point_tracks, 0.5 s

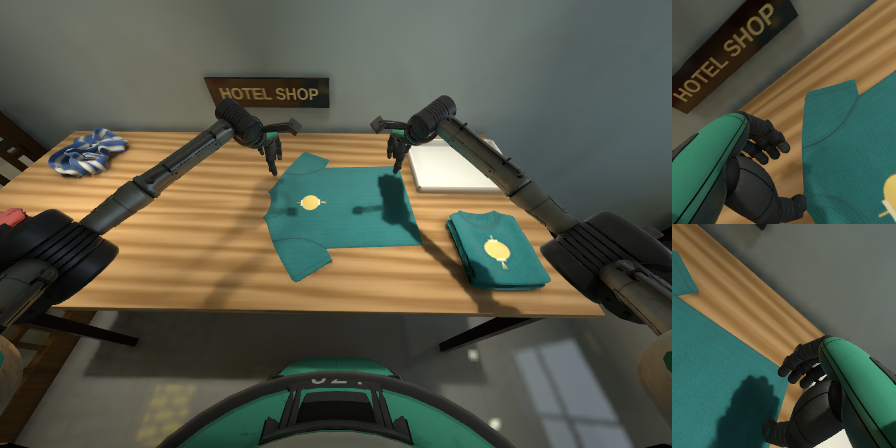R 168 -182 653, -1 57 82, -4 -82 57, 50, tips 15 14 124, 21 79 126, 4 79 125, -13 80 122, -27 82 109. L -174 -175 648, 0 56 83, 2 83 -56, 50, tips 15 -15 124, 21 -79 125, 4 -80 125, -12 -80 122, -28 -82 109. Base. Head 0 48. Camera 1323, 0 -60 -80
0: (403.3, 122.0, 0.554)
1: (395.0, 168.9, 0.633)
2: (390.6, 153.0, 0.673)
3: (0.015, 0.014, 0.124)
4: (0.021, 0.079, 0.126)
5: (0.004, 0.079, 0.125)
6: (-0.013, 0.080, 0.122)
7: (-0.027, 0.082, 0.109)
10: (264.0, 124.2, 0.549)
11: (273.3, 171.0, 0.629)
12: (276.5, 154.6, 0.668)
13: (0.015, -0.015, 0.124)
14: (0.021, -0.079, 0.125)
15: (0.004, -0.080, 0.125)
16: (-0.012, -0.080, 0.122)
17: (-0.028, -0.082, 0.109)
base: (0.000, 0.000, 0.000)
head: (0.001, 0.839)

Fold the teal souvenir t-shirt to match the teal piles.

0: (406.8, 127.2, 0.608)
1: (398.9, 170.1, 0.685)
2: (394.6, 155.6, 0.726)
5: (0.004, 0.080, 0.125)
6: (-0.013, 0.081, 0.122)
10: (274.0, 130.0, 0.604)
11: (281.3, 172.8, 0.682)
12: (283.6, 157.8, 0.723)
16: (-0.013, -0.080, 0.122)
17: (-0.027, -0.082, 0.109)
